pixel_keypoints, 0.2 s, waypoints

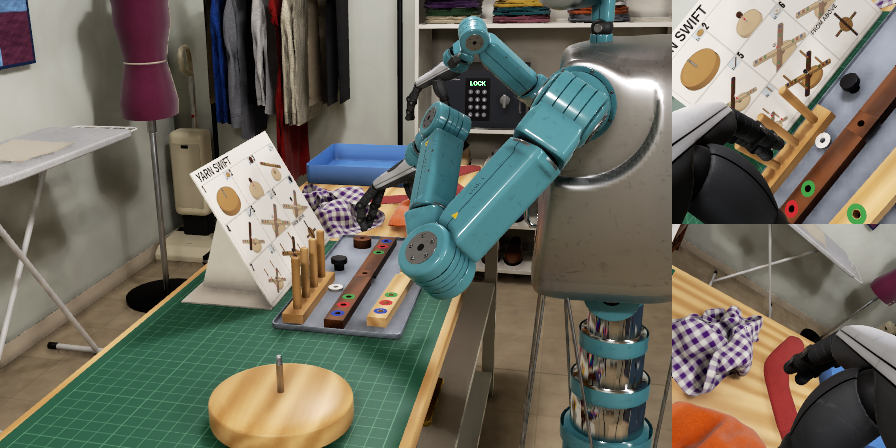R 226 -256 1957, 2 95 30, -77 -17 61, 96, tips 15 -12 123, 21 106 124, 4 106 125. L 111 4 1517, 4 96 29, 89 10 -45, 96, tips 15 12 123, 21 -106 124, 4 -106 125. Base. Camera 624, -3 -95 -30

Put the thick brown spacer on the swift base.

L557417503587515502530506502 B500500500
